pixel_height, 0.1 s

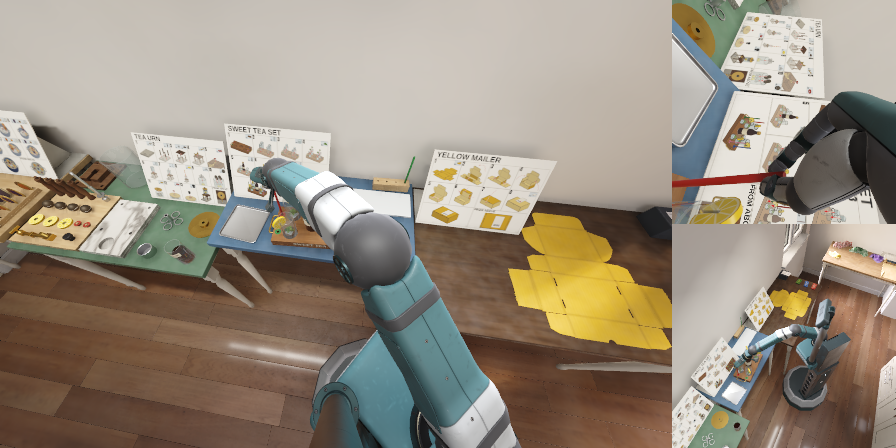R -221 582 527, 13 90 41, -88 -8 47, 0, tips 16 37 124, 16 54 126, 7 45 63. Base. Head 44 57. Camera 792, 0 84 54, 100 0 0

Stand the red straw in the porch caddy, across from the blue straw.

R271185207500500500501t502510497i501490496m500500501 B500500500
